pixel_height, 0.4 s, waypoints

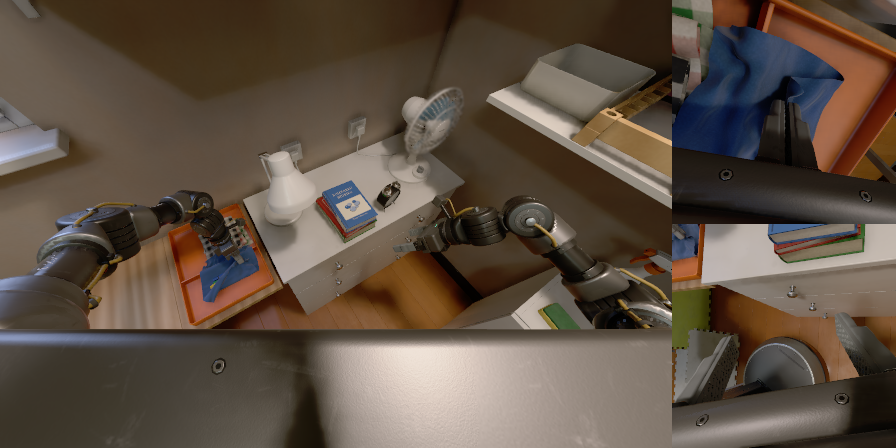R 209 595 314, -60 76 23, 66 30 69, 90. L -368 800 337, 19 96 -21, 59 -29 -75, 2. Base. Head 0 58. Camera 844, 0 85 53, 100 0 0

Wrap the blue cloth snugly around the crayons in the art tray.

R405239249 L239258042497494500502 B500500500
